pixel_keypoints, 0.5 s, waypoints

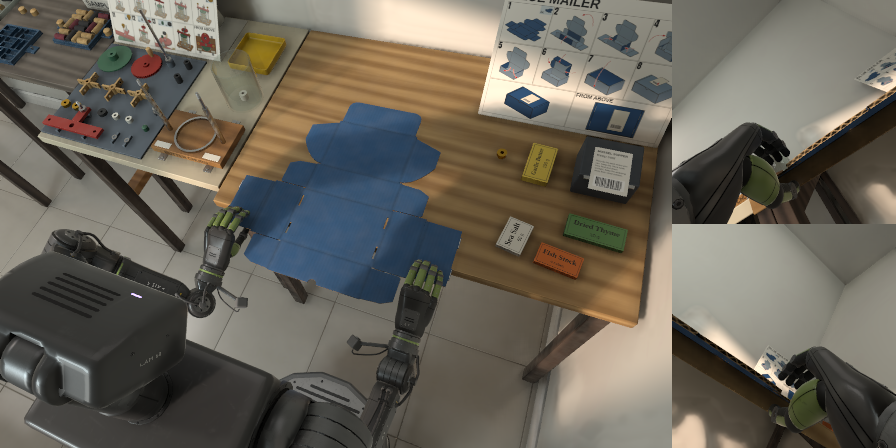R 185 110 1038, 39 -59 70, 1 -76 -65, 36, tips 15 21 125, 21 72 125, 4 72 125, -12 73 122, -28 75 109. L -227 -5 1169, 39 -59 71, -2 76 64, 37, tips 15 -21 125, 21 -72 126, 4 -72 126, -12 -73 122, -27 -75 110. Base. Camera 1866, -14 -48 -87

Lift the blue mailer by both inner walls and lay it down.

R567631500580583497584561503t500505500i500495500m500495500r500495500l500495500 L381541499410506496407486502t500494500i500506500m500506500r500505500l500503500 B500500500
